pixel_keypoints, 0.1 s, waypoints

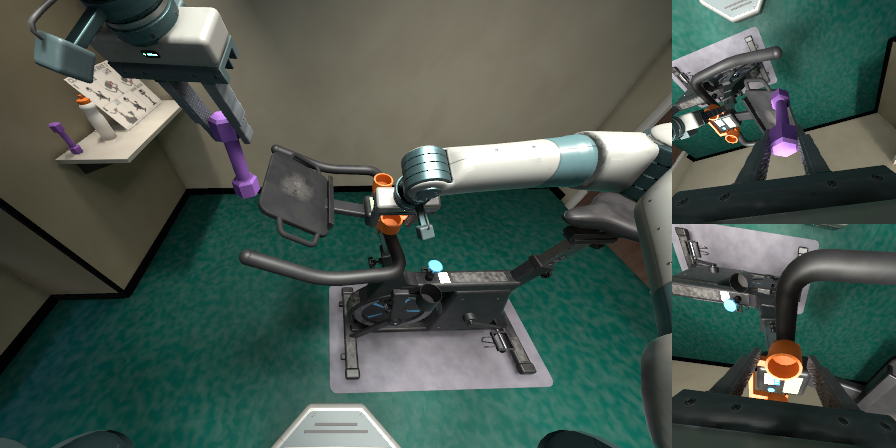R 146 -5 645, -1 31 95, -100 1 -1, 82. L -169 -148 391, 7 28 96, -99 -12 11, 40. Base. Head 0 47. Camera 1504, 0 -68 -73

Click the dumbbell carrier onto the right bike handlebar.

R569450443574480454537480453 L343258490380359492408363494 B500500500
